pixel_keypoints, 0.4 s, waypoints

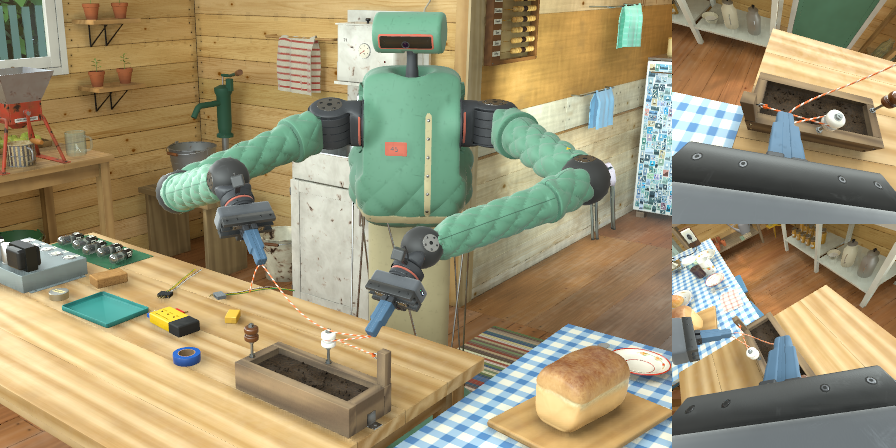R -149 65 1615, 37 77 -52, -89 13 -44, 0. L 72 206 1616, -50 76 -42, -77 -18 61, 0. Camera 806, 0 -96 -29

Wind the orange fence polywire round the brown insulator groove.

R404466532427532536416535534 L557567532525635536535640534
